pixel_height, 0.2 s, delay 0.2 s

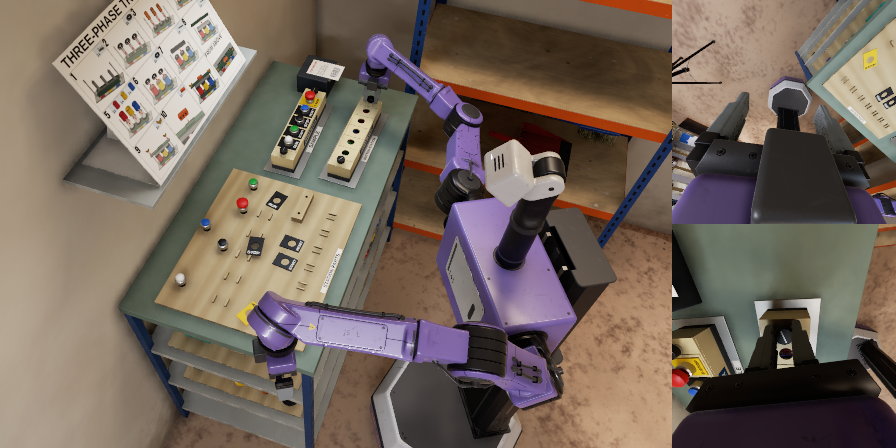R 149 1309 1472, -5 99 10, 97 7 -22, 24. L -76 1077 442, 0 100 0, -18 0 98, 94. Base. Camera 1397, 2 81 59, 100 -3 0

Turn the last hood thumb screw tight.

R370097088500626500491 L281367320 B500500500
